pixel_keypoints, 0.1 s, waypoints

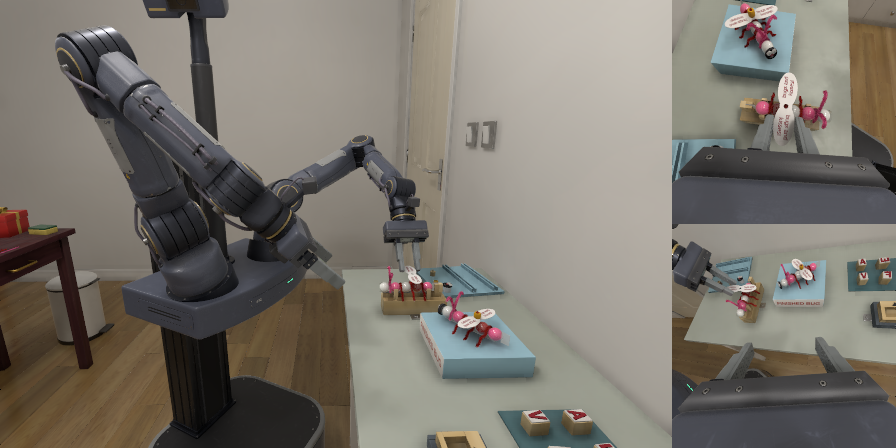R -10 81 657, 66 61 44, 24 38 -89, 89. L 189 110 906, 4 93 -37, -100 2 -6, 29. Base. Camera 442, 0 -97 -25

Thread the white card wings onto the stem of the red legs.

R447505500 L567505503564570503579569503 B500500500
